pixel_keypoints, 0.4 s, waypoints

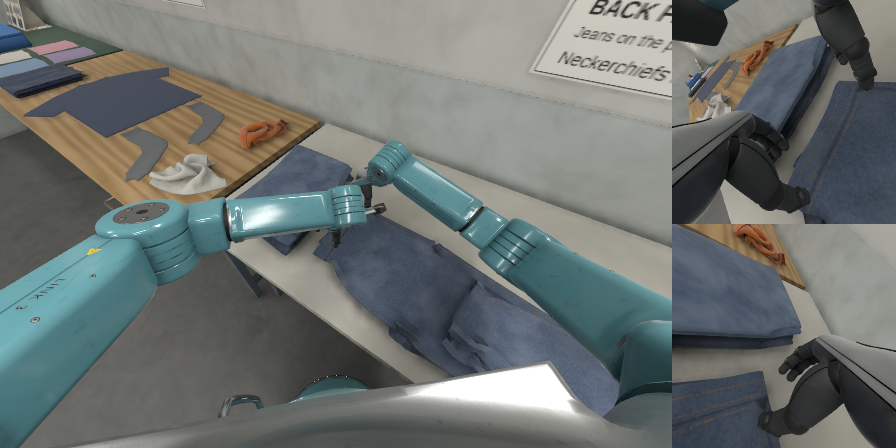R 83 -75 698, 1 66 75, -14 -74 65, 56, tips 15 11 124, 21 83 125, 4 83 125. L -22 28 620, 3 65 76, 55 62 -56, 56, tips 15 -12 125, 21 -82 125, 4 -82 125. Base. Head -8 52. Camera 1388, 0 -62 -79

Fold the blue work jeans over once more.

R528423540528486529523458537t500500500i500501500m500500500 L489475558501534549483507549t500500500i500500500m500500500 B500500500
